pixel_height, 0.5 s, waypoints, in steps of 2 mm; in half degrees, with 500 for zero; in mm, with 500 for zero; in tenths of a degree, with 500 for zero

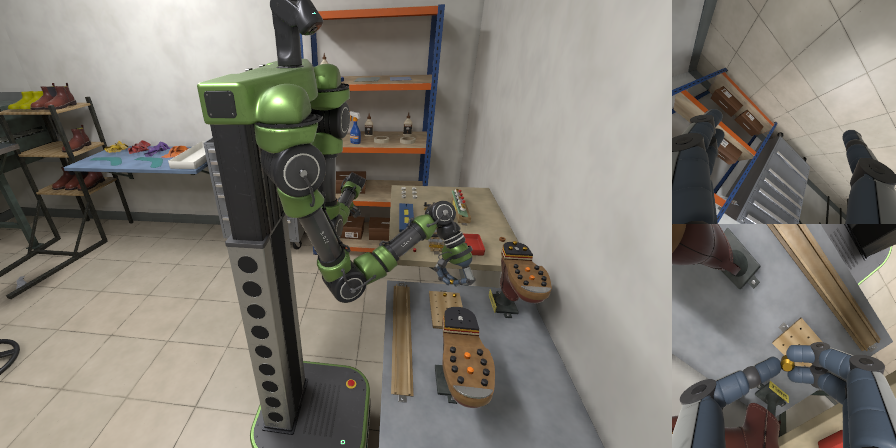R 341 718 896, 0 100 0, -70 0 72, 5, tips 0 -11 129, 12 11 130, -12 10 130. L 21 818 1534, 6 88 47, -79 33 -52, 126, tips 0 75 145, 12 -74 147, -12 -74 147. Base. Camera 1703, -2 48 88, 100 3 0

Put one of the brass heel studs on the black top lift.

R464296521499509501498t500501499i500499499m500500500 B500500500
